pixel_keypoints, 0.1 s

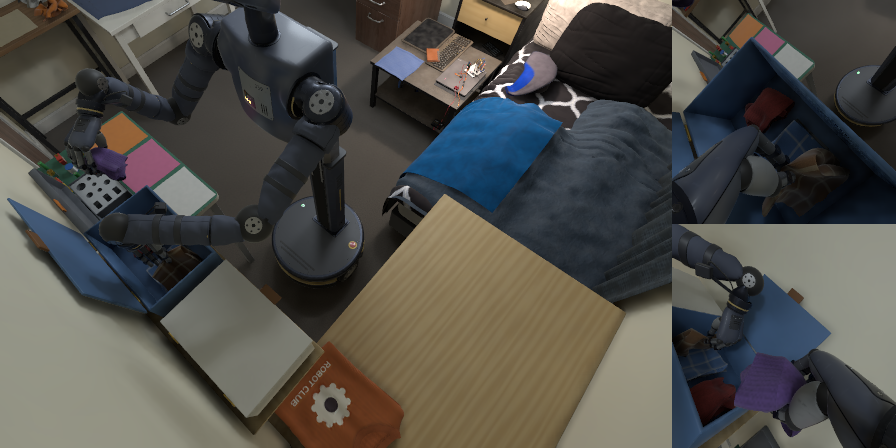R -658 -158 997, -4 74 67, -17 66 -74, 20, tips 15 29 125, 21 64 126, 4 64 125, -13 59 122, -28 60 109. L -490 97 1029, 34 69 64, 59 37 -72, 0, tips 15 -38 125, 20 -52 126, 5 -50 126, -12 -47 121, -28 -49 110. Base. Camera 1310, -3 -44 -90

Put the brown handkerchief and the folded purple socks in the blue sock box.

R247356500269410497262419503t500503500i500498499m500500499r500500500l500500500 L301506509331550509329545509t504462481i499522490m500510495r500500500l500500500
